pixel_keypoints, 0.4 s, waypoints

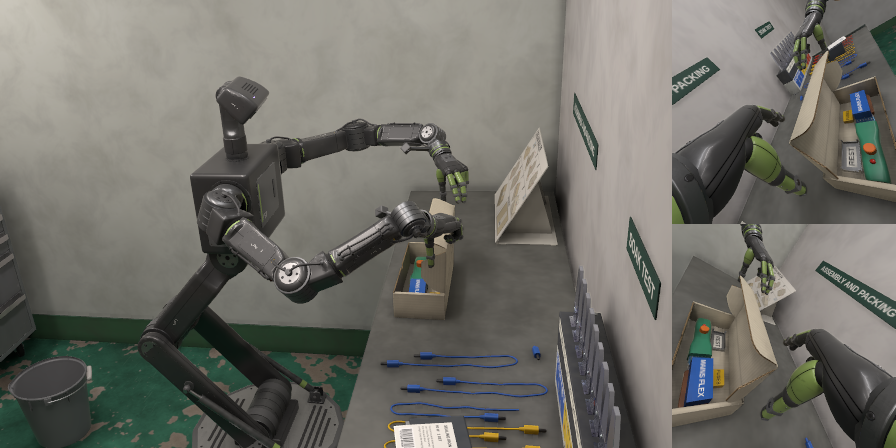R 273 60 1752, 29 73 62, 61 -64 47, 96, tips 15 -12 123, 24 106 124, 7 107 125, -9 40 66, -21 39 60. L 342 -74 2039, 16 99 7, -27 -3 96, 96, tips 15 12 123, 24 -106 124, 7 -106 125, -10 -40 66, -22 -39 59. Base. Camera 992, -7 -91 -40

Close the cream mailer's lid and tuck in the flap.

R601500522596570524620526522t500500500i500500499m500500500r500500500l500500500 L610425497606485496624485496t500500500i501499500m500500500r500500500l500500500 B500500500
